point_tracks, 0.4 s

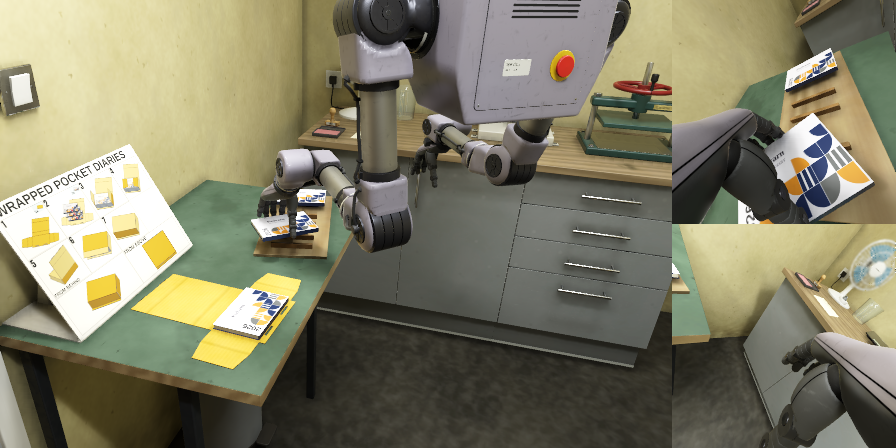R 279 -147 1629, -3 90 44, -37 -42 83, 96, tips 15 -12 123, 26 105 124, 5 106 125, -16 106 122, -40 102 103. L -131 0 1339, -3 90 44, 42 41 -81, 96, tips 15 12 123, 26 -107 124, 5 -105 125, -16 -105 122, -39 -97 106. Base. Camera 1518, 3 -90 -44
0: (428.0, 139.1, 1.577)
1: (433.5, 182.7, 1.581)
2: (414.6, 170.1, 1.677)
3: (0.015, -0.012, 0.123)
4: (0.026, 0.105, 0.124)
5: (0.005, 0.106, 0.125)
6: (-0.016, 0.106, 0.122)
7: (-0.040, 0.102, 0.103)
10: (283.6, 179.6, 1.286)
11: (292.1, 232.6, 1.292)
12: (276.8, 214.0, 1.386)
13: (0.015, 0.012, 0.123)
14: (0.026, -0.107, 0.124)
15: (0.005, -0.105, 0.125)
16: (-0.016, -0.105, 0.122)
17: (-0.039, -0.097, 0.106)
base: (0.000, 0.000, 0.000)

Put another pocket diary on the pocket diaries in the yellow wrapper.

0: (428.0, 139.0, 1.577)
1: (433.6, 182.6, 1.581)
2: (414.6, 170.0, 1.678)
10: (273.6, 195.0, 1.199)
11: (287.6, 249.6, 1.215)
12: (262.2, 232.7, 1.289)
13: (0.016, -0.010, 0.128)
14: (0.025, -0.095, 0.127)
15: (0.005, -0.100, 0.126)
16: (-0.015, -0.102, 0.122)
17: (-0.039, -0.096, 0.106)
